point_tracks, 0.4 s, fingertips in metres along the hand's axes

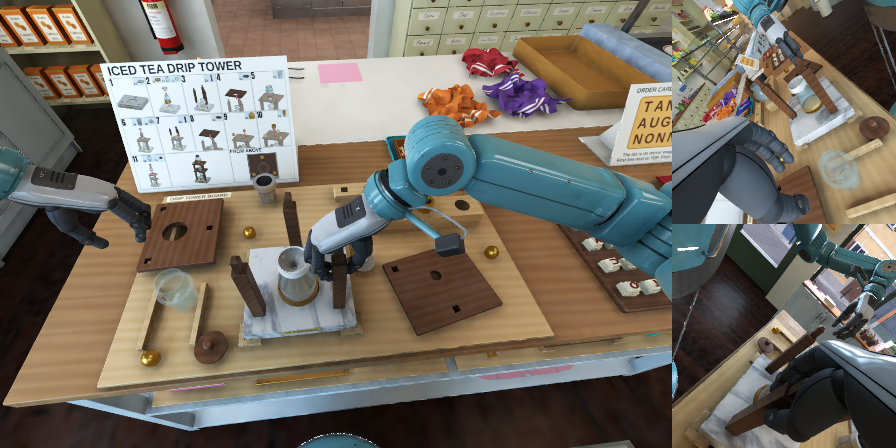R 3 68 454, -2 63 78, -99 7 -8, 16, tips 15 30 124, 25 61 125, 6 61 125. L -339 20 467, 0 63 78, -93 28 -22, 39, tips 15 -20 124, 24 -74 125, 6 -74 126. Base. Camera 1319, 0 -63 -78
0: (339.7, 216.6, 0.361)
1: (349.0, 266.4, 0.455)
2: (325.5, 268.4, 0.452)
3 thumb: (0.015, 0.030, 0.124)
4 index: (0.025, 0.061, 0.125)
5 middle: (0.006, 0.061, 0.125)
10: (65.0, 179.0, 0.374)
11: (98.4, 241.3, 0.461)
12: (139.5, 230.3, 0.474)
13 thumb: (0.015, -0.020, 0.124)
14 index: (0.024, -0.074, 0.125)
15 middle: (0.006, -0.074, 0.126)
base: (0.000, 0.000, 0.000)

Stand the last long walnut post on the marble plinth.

0: (339.6, 216.8, 0.361)
1: (349.1, 266.4, 0.456)
2: (325.2, 268.5, 0.453)
3 thumb: (0.015, 0.029, 0.124)
4 index: (0.025, 0.063, 0.125)
5 middle: (0.006, 0.062, 0.125)
10: (81.7, 174.9, 0.392)
11: (100.9, 237.7, 0.476)
12: (159.3, 222.9, 0.495)
13 thumb: (0.015, -0.004, 0.124)
14 index: (0.024, -0.090, 0.125)
15 middle: (0.006, -0.090, 0.126)
